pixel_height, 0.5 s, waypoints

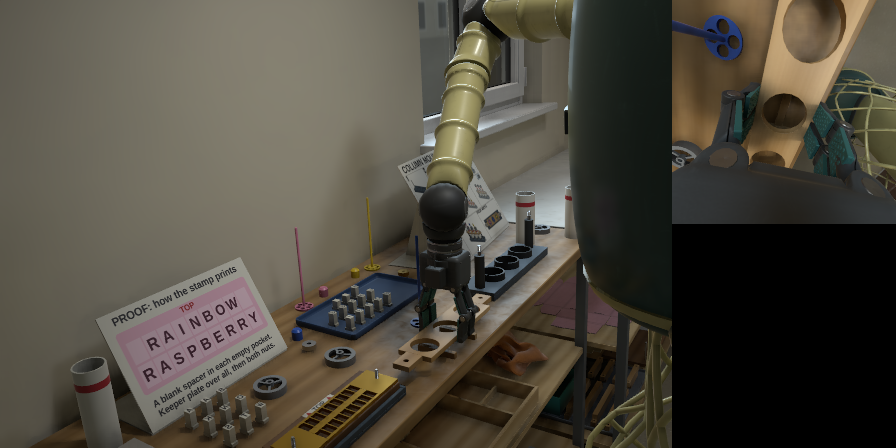R 165 519 1071, -1 100 1, 80 1 -60, 65. Camera 558, -2 27 96, 100 8 0

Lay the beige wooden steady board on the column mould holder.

R466285098500500500489
